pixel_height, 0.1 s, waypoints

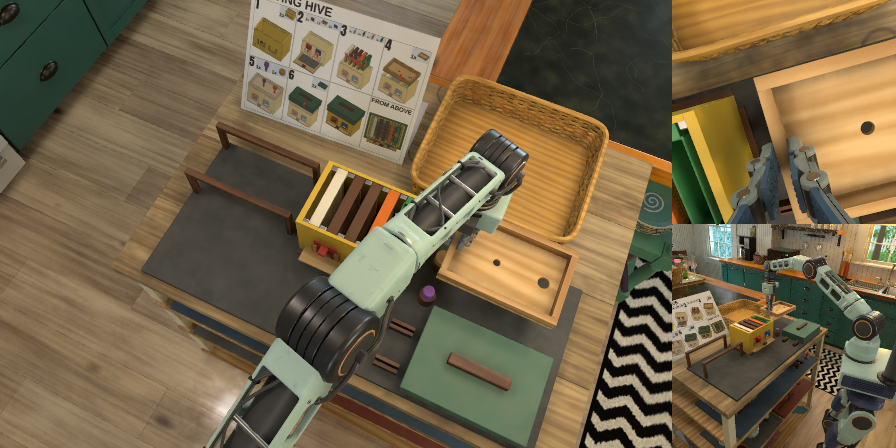R 222 958 416, -1 100 1, 90 1 -44, 11. Base. Camera 1131, 0 91 42, 100 0 0

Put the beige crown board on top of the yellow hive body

R435223198499500500490 B500499500
